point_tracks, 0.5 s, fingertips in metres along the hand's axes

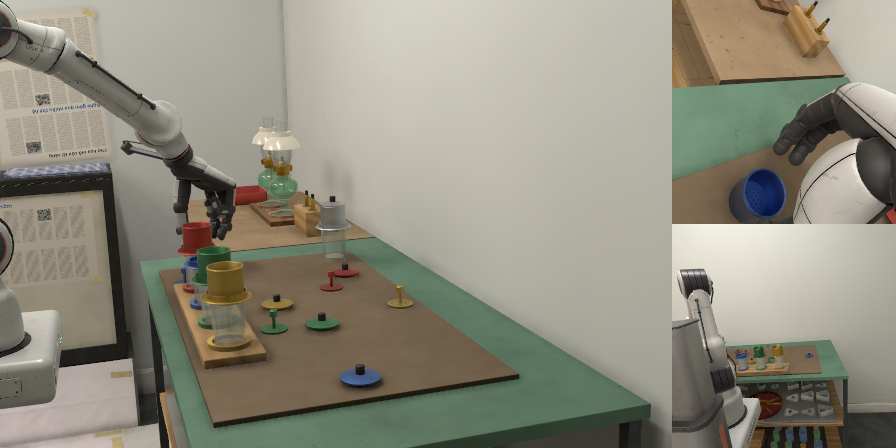R -300 24 1830, 2 98 20, 56 -18 81, 74, tips 21 19 176, 34 114 178, 9 114 178, -14 57 94, -31 56 84. Base. Camera 1270, -3 -98 -21
0: (198.7, 180.7, 1.806)
1: (186.9, 237.5, 1.792)
2: (215.9, 229.7, 1.867)
3 thumb: (0.021, 0.019, 0.176)
4 index: (0.034, 0.114, 0.178)
5 middle: (0.009, 0.114, 0.178)
6 ring: (-0.014, 0.057, 0.094)
7 little: (-0.031, 0.056, 0.084)
base: (0.000, 0.000, 0.000)

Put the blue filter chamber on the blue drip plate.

0: (199.0, 186.5, 1.809)
1: (187.9, 243.3, 1.796)
2: (216.3, 235.0, 1.871)
3 thumb: (0.021, 0.020, 0.176)
4 index: (0.034, 0.112, 0.178)
7 little: (-0.030, 0.056, 0.083)
